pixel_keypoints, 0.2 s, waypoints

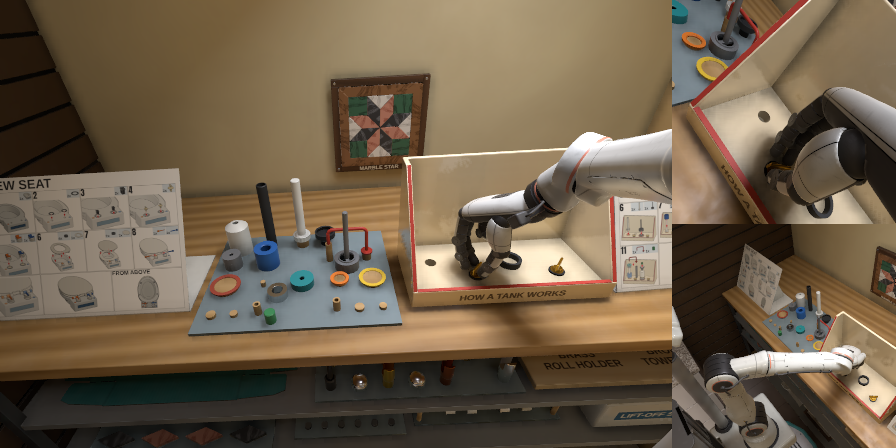R 293 84 701, 5 84 54, -45 -46 76, 15, tips 22 49 177, 34 85 178, 9 84 178, -14 57 93, -31 56 84. Base. Camera 531, -5 -84 -54

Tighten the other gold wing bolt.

R650485500643564505635554495t500505500i500495500m500495500r500500500l501500500 B500500500
